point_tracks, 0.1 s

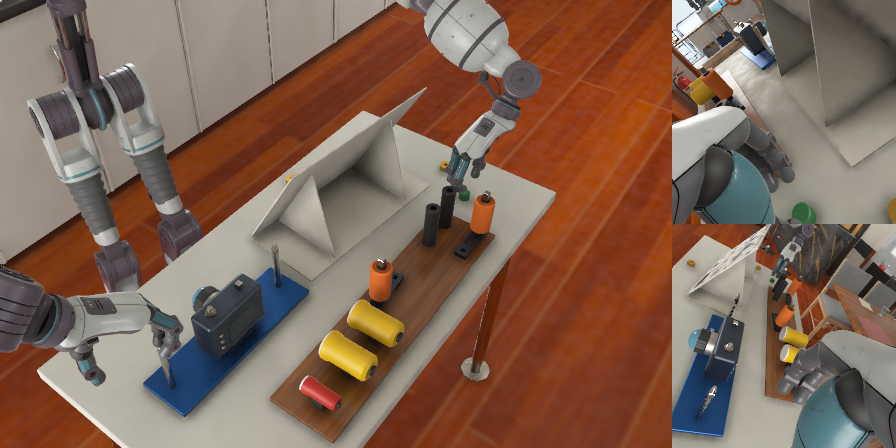R -300 196 971, 1 72 70, 84 -39 39, 77, tips 22 9 153, 34 107 155, 9 106 155. L 308 -109 1561, 0 71 70, 73 -48 49, 40, tips 22 -28 153, 34 -88 155, 9 -88 154. Base. Camera 1080, 0 -71 -70
0: (108.8, 305.8, 0.887)
1: (96.4, 373.2, 0.952)
2: (160.2, 342.4, 0.990)
3: (0.022, 0.009, 0.153)
4: (0.034, 0.107, 0.155)
5: (0.009, 0.106, 0.155)
10: (473.7, 135.3, 1.477)
11: (474.4, 170.8, 1.576)
12: (458.3, 182.2, 1.547)
13: (0.022, -0.028, 0.153)
14: (0.034, -0.088, 0.155)
15: (0.009, -0.088, 0.154)
base: (0.000, 0.000, 0.000)

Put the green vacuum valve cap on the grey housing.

0: (108.8, 305.5, 0.887)
1: (96.4, 373.0, 0.952)
2: (160.2, 342.1, 0.990)
5: (0.009, 0.107, 0.154)
10: (472.8, 140.0, 1.487)
11: (473.6, 175.0, 1.586)
12: (457.6, 186.5, 1.557)
